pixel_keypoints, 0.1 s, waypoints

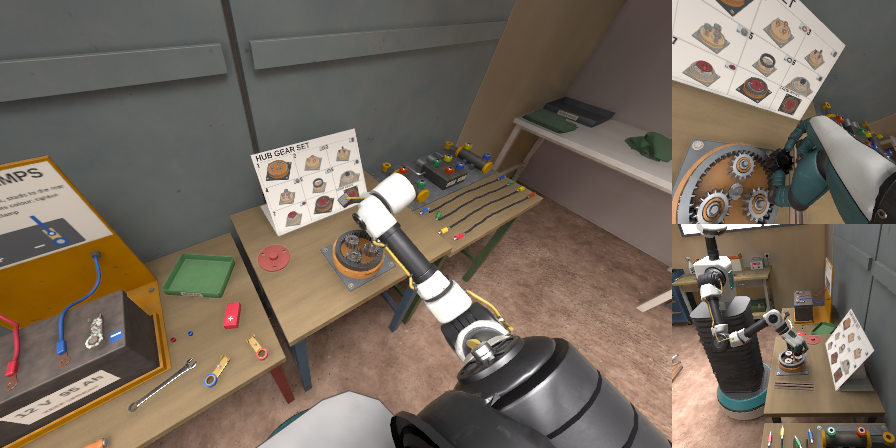R 88 -4 752, -4 69 73, -13 -72 68, 19, tips 18 23 107, 17 68 109, 6 45 63, -10 43 56, -22 42 51. Base. Camera 648, 4 -69 -72

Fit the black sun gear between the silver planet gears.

R529477477525527486523517472t499506497i502491496m500500500r500499501l500500500 B500500500
